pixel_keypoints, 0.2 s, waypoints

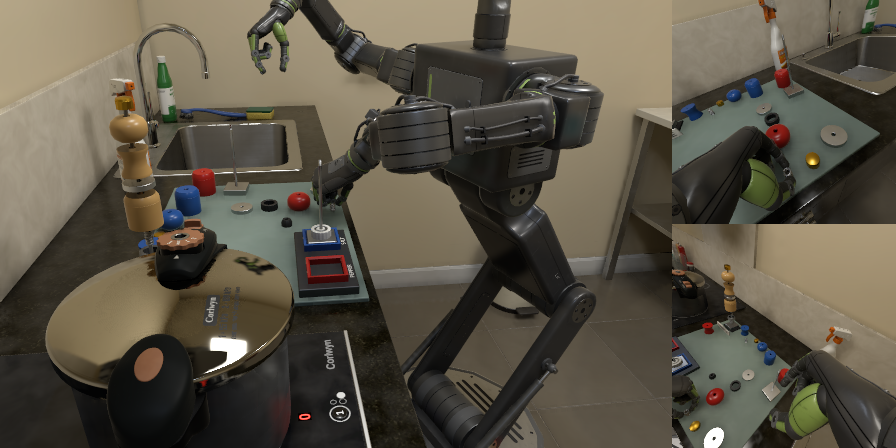R -147 -363 1181, 18 98 13, -89 22 -40, 20, tips 15 22 124, 15 71 126, 7 43 74, -10 40 66, -21 39 60. L -8 -50 1131, 3 66 75, 100 1 -5, 3, tips 16 -34 122, 16 -60 123, 6 -43 72, -10 -40 64, -21 -40 58. Base. Camera 487, 0 -90 -44

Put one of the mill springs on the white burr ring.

R426185500445264501427266498t500499500i500500500m500500500l499500500 L493404500502465500488465500t499507502i499493503m500500501r500501501l500501501 B500500500
